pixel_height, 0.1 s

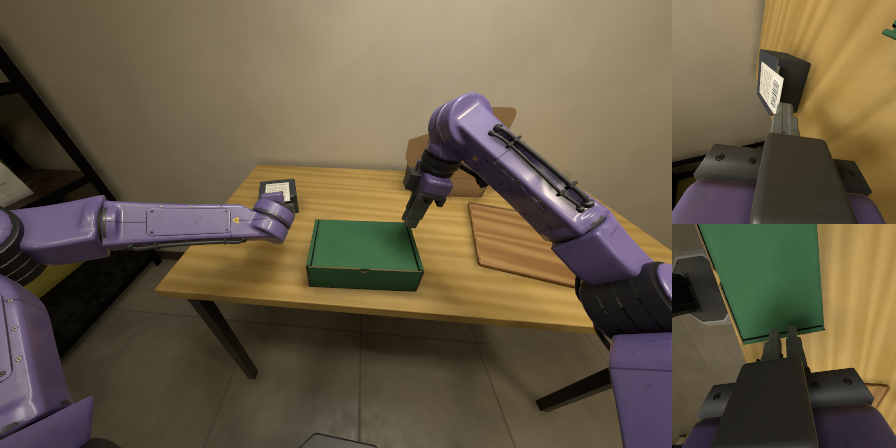R 168 316 395, -17 98 1, 8 0 100, 12. L -163 368 516, -17 45 88, 9 89 -44, 0. Base. Head 9 40. Camera 461, 0 64 77, 100 0 0

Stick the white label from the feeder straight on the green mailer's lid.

R410218145500498500500 L276206092501500501500
